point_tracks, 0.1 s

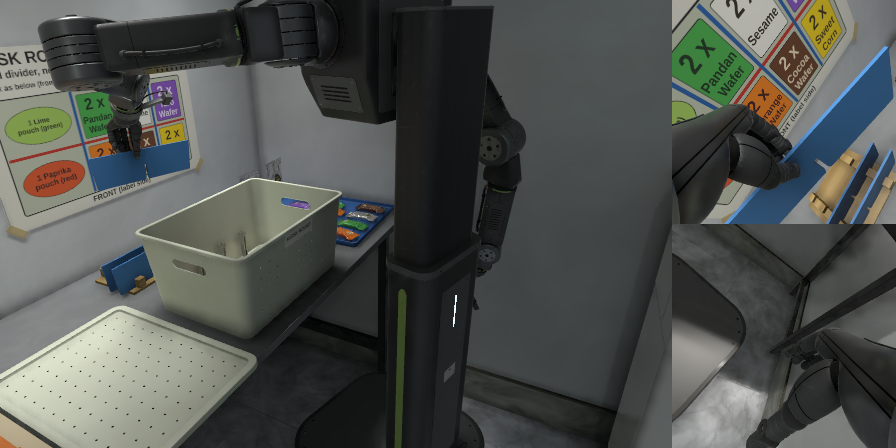R 352 226 1294, 18 95 26, -70 -6 71, 81, tips 13 -10 103, 18 89 104, 3 90 105, -11 90 102, -24 88 86. L -480 -169 1089, 3 91 41, 65 29 -70, 1, tips 13 -32 105, 18 -46 106, 4 -45 105, -11 -41 103, -23 -42 92. Base. Camera 1317, -3 -91 -41
0: (454.1, 263.4, 1.262)
1: (475.1, 305.8, 1.258)
2: (443.5, 299.1, 1.329)
3: (0.013, -0.010, 0.103)
4: (0.018, 0.089, 0.104)
5: (0.003, 0.090, 0.105)
6: (-0.011, 0.090, 0.102)
7: (-0.024, 0.088, 0.086)
10: (123.7, 101.3, 1.040)
11: (136.0, 153.3, 1.081)
12: (133.1, 151.7, 1.096)
13: (0.013, -0.032, 0.105)
14: (0.018, -0.046, 0.106)
15: (0.004, -0.045, 0.105)
16: (-0.011, -0.041, 0.103)
17: (-0.023, -0.042, 0.092)
base: (0.000, 0.000, 0.000)

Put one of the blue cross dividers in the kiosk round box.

0: (454.1, 263.3, 1.262)
1: (475.1, 305.8, 1.258)
2: (443.5, 299.1, 1.330)
10: (143.6, 92.1, 1.035)
11: (154.7, 144.9, 1.075)
12: (153.6, 143.1, 1.092)
13: (0.013, -0.039, 0.103)
14: (0.018, -0.043, 0.104)
15: (0.004, -0.044, 0.104)
16: (-0.011, -0.041, 0.102)
